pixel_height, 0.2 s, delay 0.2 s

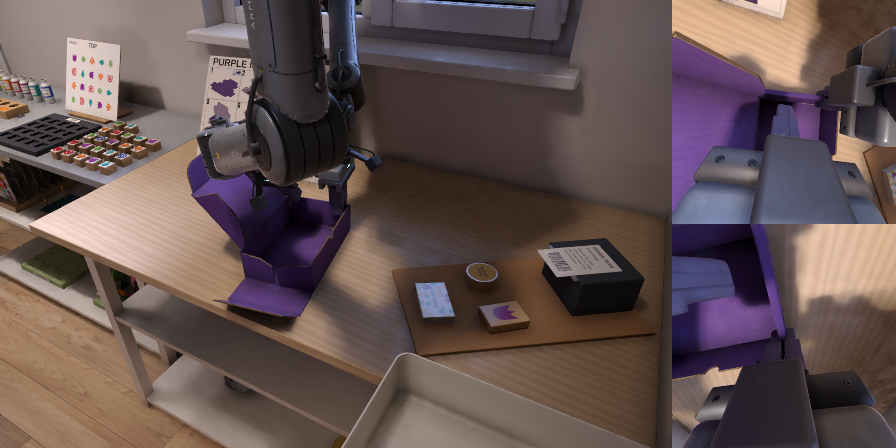R -11 563 915, 2 100 5, 33 -5 94, 9. L -104 521 908, 32 81 48, 90 -12 -41, 0. Base. Camera 619, -2 55 83, 100 3 0

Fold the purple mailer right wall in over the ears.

R338209049502500500497 L300194079500500500500 B500500500
